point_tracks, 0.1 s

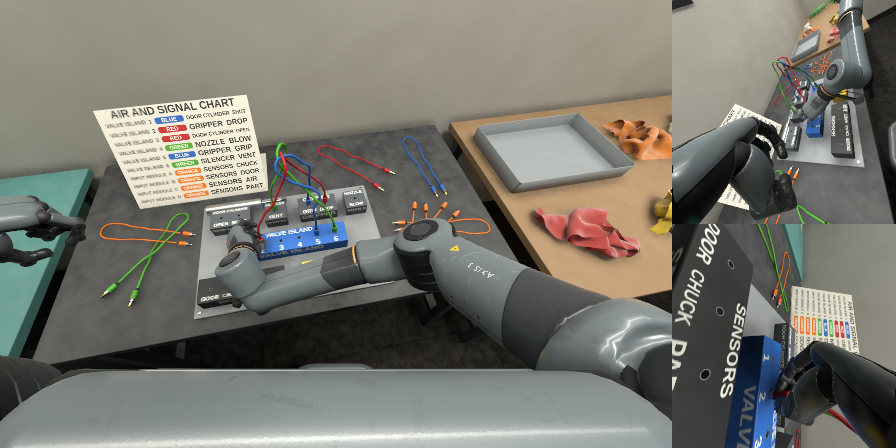R -211 48 724, 36 -6 93, -83 -47 29, 6, tips 14 35 123, 24 56 122, 6 59 125, -16 81 121. L -474 41 457, -1 54 84, -65 64 -42, 10, tips 17 -28 108, 26 -65 110, 6 -44 74, -13 -40 67. Base. Head 0 57. Camera 714, 0 -54 -84
0: (225.5, 246.7, 0.612)
1: (261.6, 242.8, 0.720)
2: (254.5, 238.2, 0.727)
3: (0.014, 0.035, 0.123)
4: (0.024, 0.056, 0.122)
5: (0.006, 0.059, 0.125)
6: (-0.016, 0.081, 0.121)
10: (-15.4, 205.6, 0.356)
11: (51.7, 252.8, 0.451)
12: (70.3, 241.2, 0.463)
13: (0.017, -0.028, 0.108)
14: (0.026, -0.065, 0.110)
15: (0.006, -0.044, 0.074)
16: (-0.013, -0.040, 0.067)
base: (0.000, 0.000, 0.000)
head: (-0.001, 0.999)

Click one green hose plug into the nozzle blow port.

0: (226.2, 246.4, 0.611)
1: (261.4, 241.9, 0.721)
2: (255.9, 238.4, 0.726)
3: (0.021, 0.060, 0.114)
4: (0.024, 0.044, 0.118)
5: (0.006, 0.045, 0.118)
6: (-0.015, 0.082, 0.120)
10: (-16.2, 205.6, 0.355)
11: (51.2, 252.9, 0.450)
12: (70.1, 241.2, 0.463)
14: (0.025, -0.065, 0.109)
16: (-0.013, -0.041, 0.067)
